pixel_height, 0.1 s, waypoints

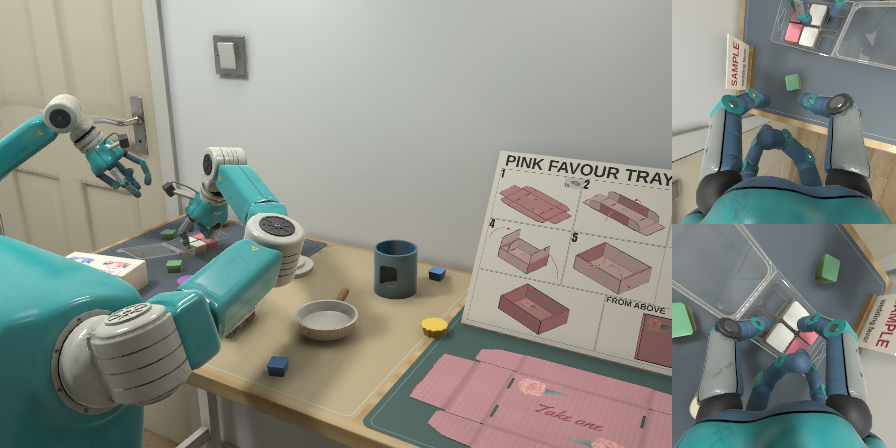R -303 505 1288, -39 84 37, 69 0 72, 43, tips 0 -28 123, 28 0 123, 0 28 123, 17 0 79. L -448 418 1362, 55 82 17, 30 0 -96, 43, tips 0 29 123, 28 0 123, 0 -28 123, 17 0 79. Base. Camera 540, -1 35 94, 100 2 0

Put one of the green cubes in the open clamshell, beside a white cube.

R197226059500500500501t500500500i500500501m500500500r500500500 L140192113500494500501i500500500m500500500r500500501 B499500500
